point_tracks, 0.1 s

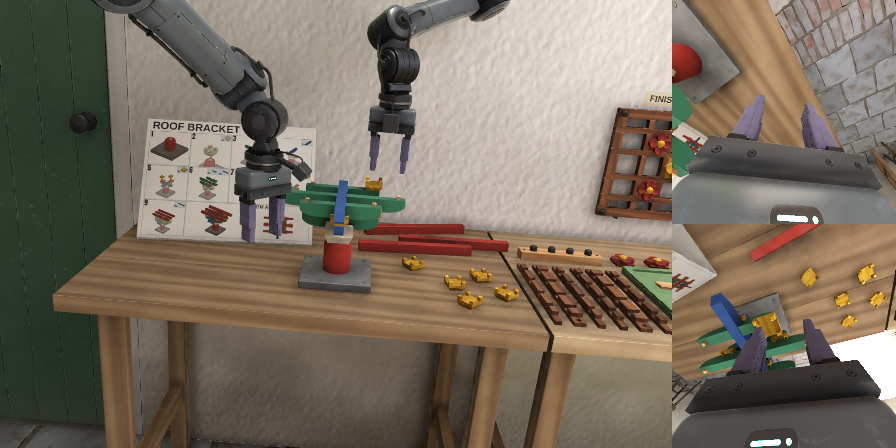R 112 -125 1243, -7 95 30, 98 13 -16, 53. L -138 14 1083, -7 95 32, -71 18 -68, 53. Base. Camera 508, 7 -95 -32
0: (392.9, 108.2, 1.208)
1: (370.4, 162.9, 1.249)
2: (404.0, 166.6, 1.238)
10: (262.8, 167.8, 1.045)
11: (245.1, 234.3, 1.058)
12: (276.2, 226.9, 1.108)
base: (0.000, 0.000, 0.000)

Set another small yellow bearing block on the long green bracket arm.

0: (413.5, 112.7, 1.210)
1: (390.7, 167.1, 1.253)
2: (423.8, 171.6, 1.232)
10: (263.1, 167.9, 1.045)
11: (245.5, 234.4, 1.058)
12: (276.5, 227.1, 1.108)
